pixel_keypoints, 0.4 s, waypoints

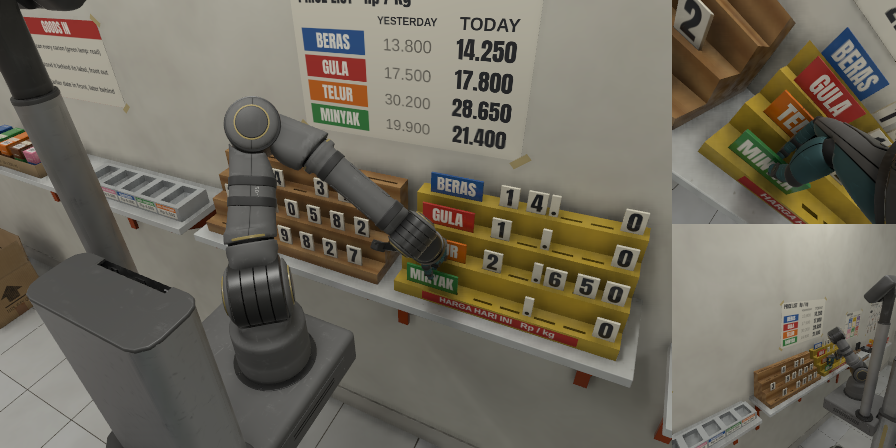R 198 97 987, 12 77 63, 56 -58 59, 0, tips 12 29 104, 14 46 106, 6 36 60. Base. Camera 1585, -9 -81 -57

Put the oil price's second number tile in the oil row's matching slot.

R595498494592572492598560496t500497500i499507500m500500502 B500500500
